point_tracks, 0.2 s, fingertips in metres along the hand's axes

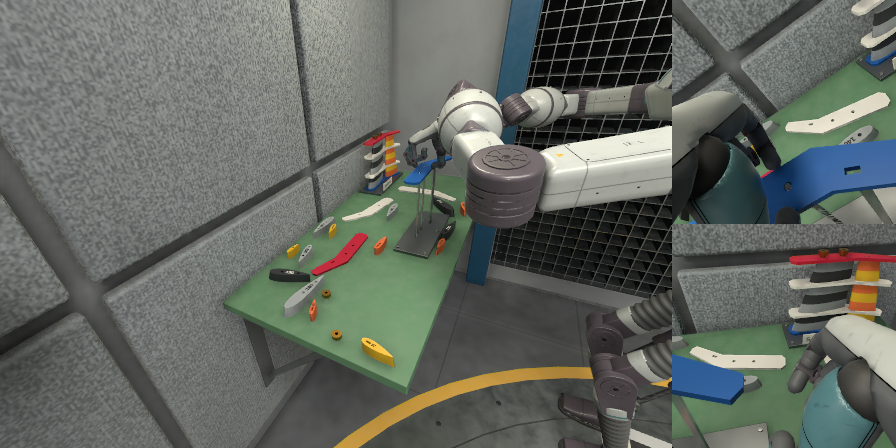R 458 -236 1152, -35 92 19, -55 -36 75, 26, tips 24 26 133, 25 91 135, 8 54 93. L 302 -191 1032, 10 88 47, 85 17 -50, 27, tips 24 -26 135, 25 -90 136, 8 -56 79. Base. Camera 1422, -8 -87 -49
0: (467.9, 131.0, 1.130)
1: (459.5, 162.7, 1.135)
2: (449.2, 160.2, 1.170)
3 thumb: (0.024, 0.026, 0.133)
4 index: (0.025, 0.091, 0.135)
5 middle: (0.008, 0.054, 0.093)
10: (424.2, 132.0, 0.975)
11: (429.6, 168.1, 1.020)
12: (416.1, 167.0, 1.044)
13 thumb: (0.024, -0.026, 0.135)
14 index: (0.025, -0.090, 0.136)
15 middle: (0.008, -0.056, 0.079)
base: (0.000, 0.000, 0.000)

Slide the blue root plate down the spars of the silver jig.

4 index: (0.024, 0.090, 0.135)
5 middle: (0.008, 0.054, 0.092)
10: (424.1, 134.0, 0.977)
11: (427.2, 169.7, 1.026)
12: (418.1, 169.0, 1.042)
13 thumb: (0.026, -0.049, 0.126)
14 index: (0.029, -0.066, 0.126)
15 middle: (0.008, -0.055, 0.080)
